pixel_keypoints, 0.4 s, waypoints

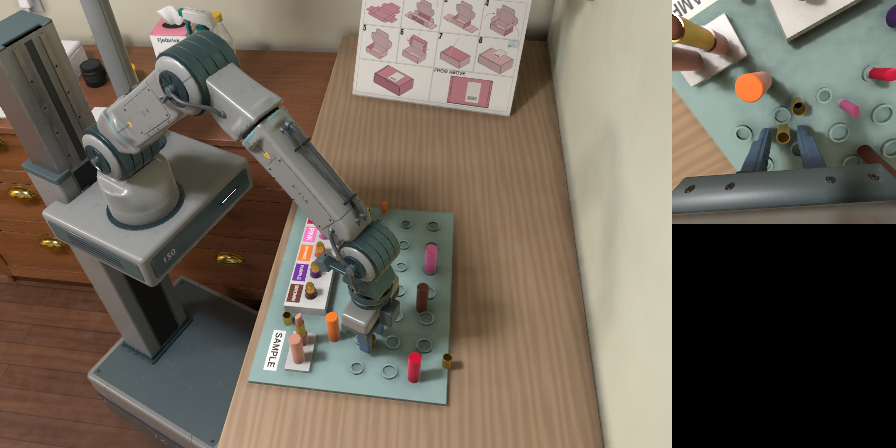R 61 193 1027, 6 69 72, 51 -64 57, 32. Camera 912, -6 -69 -72

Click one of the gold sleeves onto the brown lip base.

R533606503
